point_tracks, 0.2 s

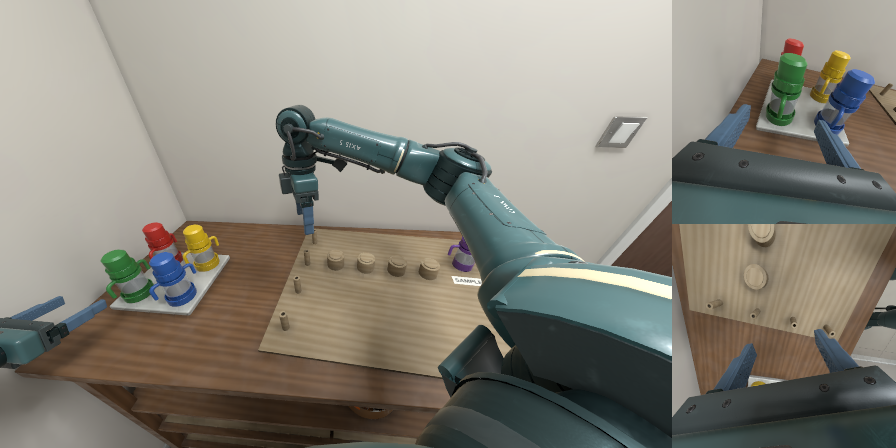R -75 -13 534, -1 83 56, 32 53 -79, 80. L -551 172 476, 7 -28 96, 100 5 -6, 88. Base. Head -35 34. Camera 1339, 0 -83 -56
0: (299.5, 169.2, 0.467)
1: (299.6, 207.8, 0.573)
2: (308.5, 229.3, 0.495)
10: (-11.7, 350.5, 0.362)
11: (99.7, 305.9, 0.474)
12: (52.3, 302.2, 0.479)
base: (0.000, 0.000, 0.000)
head: (-0.607, 0.592)

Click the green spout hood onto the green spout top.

0: (299.3, 169.3, 0.468)
1: (299.5, 207.8, 0.574)
2: (308.3, 229.3, 0.495)
10: (-19.0, 350.8, 0.354)
11: (95.9, 305.6, 0.466)
12: (48.1, 301.6, 0.472)
head: (-0.606, 0.592)
